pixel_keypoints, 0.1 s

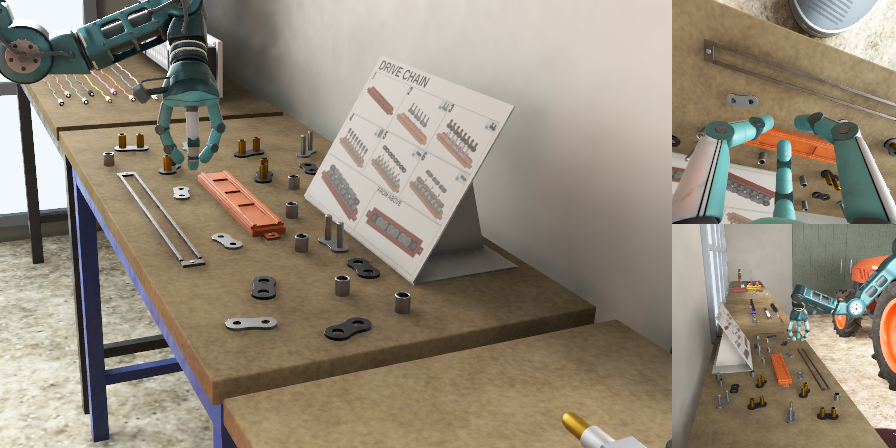R -240 -112 1468, -3 93 37, -21 -37 90, 29, tips 0 -23 152, 20 11 152, -20 12 152. Base. Camera 551, 4 -93 -35

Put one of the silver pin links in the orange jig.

R346290507350402505345389507t500500500i501501500m499500500
